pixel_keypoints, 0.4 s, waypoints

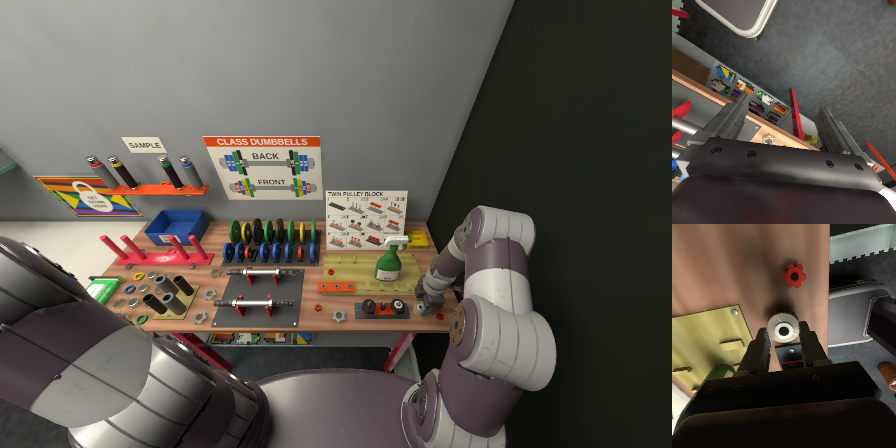R 302 283 783, 0 71 70, -1 70 -71, 41. L -402 356 548, 0 71 70, -91 30 -30, 94. Base. Camera 1541, 0 -71 -70

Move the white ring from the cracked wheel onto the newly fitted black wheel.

R594596509581609508586634509 L306693500 B500500500
